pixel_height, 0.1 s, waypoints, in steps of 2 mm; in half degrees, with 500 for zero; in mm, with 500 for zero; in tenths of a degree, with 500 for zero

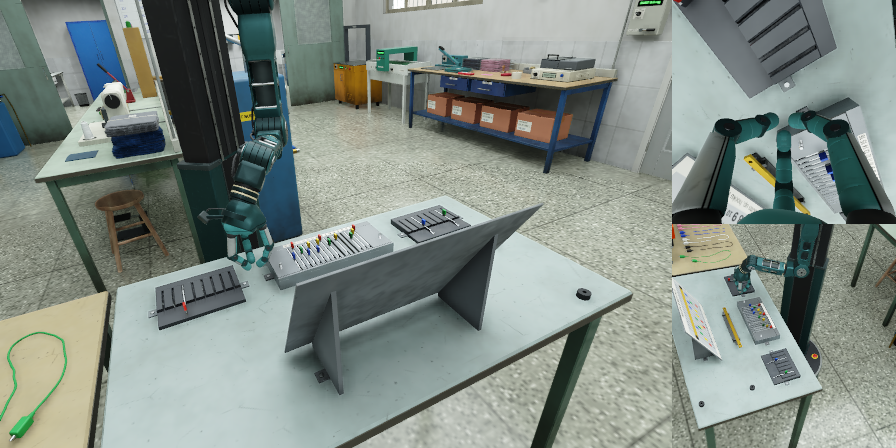R -227 479 717, 1 100 -1, 57 0 82, 15, tips 0 -16 152, 13 8 152, -14 8 153. Base. Camera 1375, -3 48 88, 100 6 0

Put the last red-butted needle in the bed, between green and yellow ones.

R203279447498499500501t500500500i500500500m501500500 B500500500
